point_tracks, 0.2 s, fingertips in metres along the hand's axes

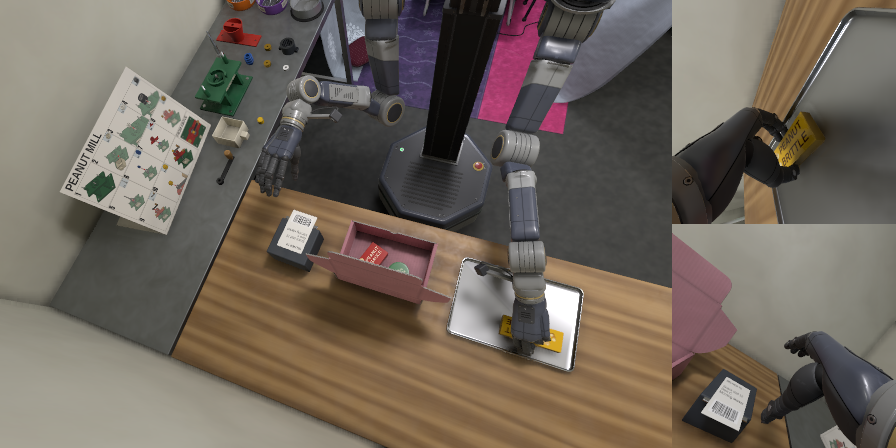R -129 -102 915, -11 87 48, -34 42 -84, 96, tips 15 -12 123, 21 106 124, 4 106 125, -13 107 122, -28 104 102. L 475 266 890, 57 47 68, 34 -88 32, 45, tips 15 -16 124, 24 -76 125, 7 -76 125, -10 -40 62, -21 -39 56. Base. Camera 1008, -14 -36 -92
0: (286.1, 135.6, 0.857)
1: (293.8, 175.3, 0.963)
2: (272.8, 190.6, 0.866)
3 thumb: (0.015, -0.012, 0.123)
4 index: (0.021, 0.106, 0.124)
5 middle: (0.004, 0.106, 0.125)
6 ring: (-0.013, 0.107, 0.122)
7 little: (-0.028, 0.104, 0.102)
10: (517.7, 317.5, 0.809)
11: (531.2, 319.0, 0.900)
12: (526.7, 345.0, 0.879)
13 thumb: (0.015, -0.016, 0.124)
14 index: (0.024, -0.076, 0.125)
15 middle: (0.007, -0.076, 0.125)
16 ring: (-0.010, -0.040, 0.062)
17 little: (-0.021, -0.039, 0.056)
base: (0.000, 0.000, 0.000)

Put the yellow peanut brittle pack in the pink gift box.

0: (286.0, 135.5, 0.857)
1: (293.8, 175.2, 0.963)
2: (272.7, 190.5, 0.866)
10: (519.3, 316.3, 0.795)
11: (532.3, 321.0, 0.884)
12: (528.8, 341.2, 0.868)
13 thumb: (0.016, -0.029, 0.123)
14 index: (0.023, -0.068, 0.124)
15 middle: (0.006, -0.069, 0.123)
16 ring: (-0.010, -0.040, 0.059)
17 little: (-0.020, -0.040, 0.054)
